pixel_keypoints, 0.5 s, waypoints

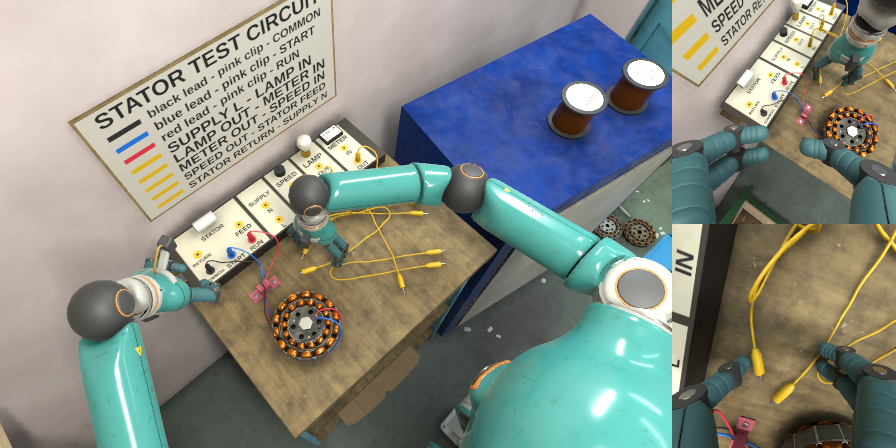R -38 58 1014, 4 46 89, 90 36 -23, 73, tips 0 -46 146, 12 45 147, -12 44 147. L -240 93 780, 17 -4 98, 94 31 -15, 29, tips 0 24 130, 12 -23 131, -12 -22 131. Base. Camera 942, -3 -46 -88

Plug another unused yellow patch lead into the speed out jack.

R474496500460523498496546501t500503497i500496495m500496495 L319600500372588500345572501t500500500i500500500m500500500 B500500500
